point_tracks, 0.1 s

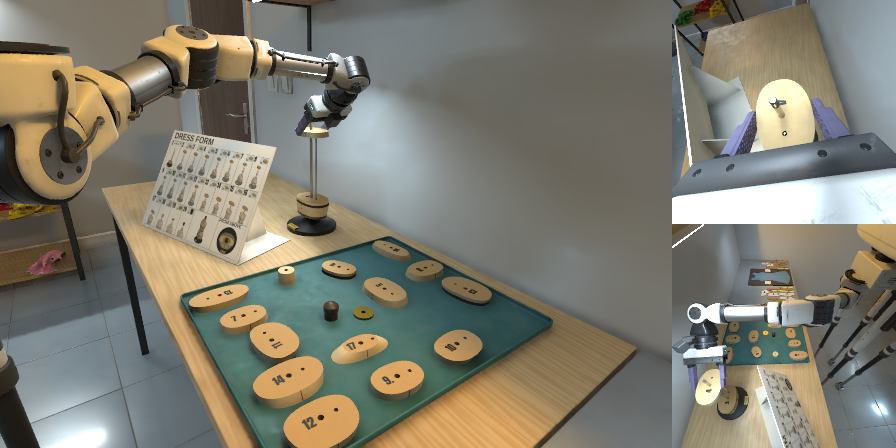R -65 -261 1063, -48 36 80, 80 -21 57, 74. Base. Camera 447, 2 -93 -37
0: (331.8, 101.7, 0.967)
1: (296.8, 129.7, 1.037)
2: (325.2, 127.1, 1.090)
base: (0.000, 0.000, 0.000)

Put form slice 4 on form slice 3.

0: (331.5, 117.7, 0.982)
1: (297.6, 144.2, 1.052)
2: (324.6, 141.1, 1.104)
